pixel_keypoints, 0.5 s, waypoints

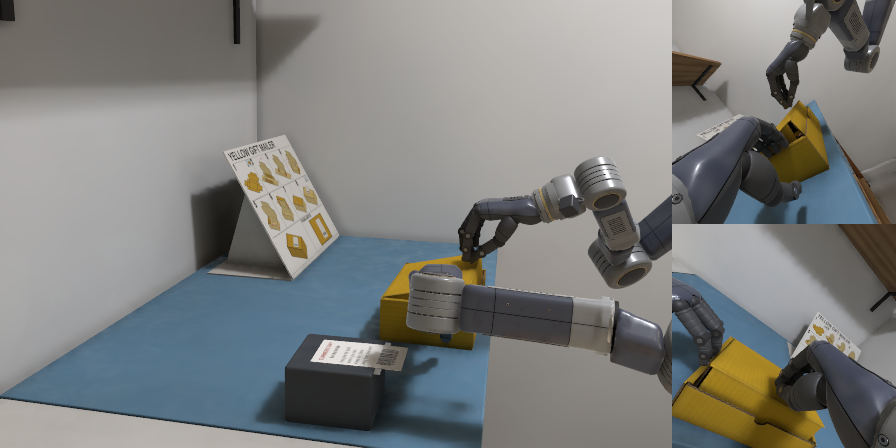R 231 54 1217, -43 84 33, -84 -51 19, 0, tips 14 46 123, 20 53 126, 4 51 125, -12 51 121, -28 53 109. L 170 142 1101, 10 64 76, -12 77 -63, 51, tips 15 -14 124, 21 -80 126, 4 -80 125, -13 -80 122, -27 -82 109. Base. Camera 1253, 1 -98 -21

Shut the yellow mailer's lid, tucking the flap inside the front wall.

R669469502t502501499i502497499m499499500r500500500l500501500 L610568500608665501609610499t500500499i500500500m501502500r500500500l500500500 B500500500
